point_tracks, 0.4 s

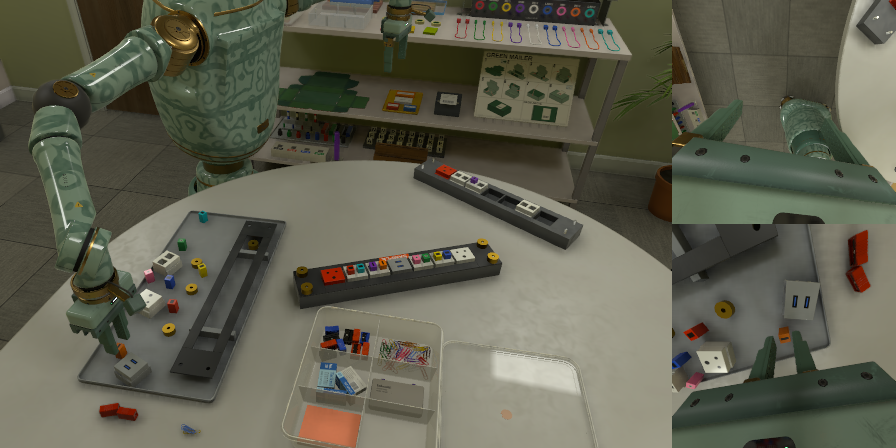R -386 204 911, -2 79 61, -27 58 -77, 24. L 171 -472 1497, -1 80 61, -42 55 -73, 110. Base. Camera 763, 1 -80 -61
0: (98.1, 290.4, 0.838)
1: (123.3, 329.9, 0.927)
2: (108.4, 348.7, 0.894)
10: (397.7, 17.0, 1.425)
11: (386.3, 67.3, 1.450)
12: (401.5, 53.1, 1.544)
base: (0.000, 0.000, 0.000)

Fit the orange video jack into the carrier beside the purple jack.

0: (100.0, 295.8, 0.844)
1: (124.4, 334.2, 0.934)
2: (109.7, 353.1, 0.901)
10: (397.8, 17.1, 1.425)
11: (386.4, 67.4, 1.450)
12: (401.6, 53.2, 1.545)
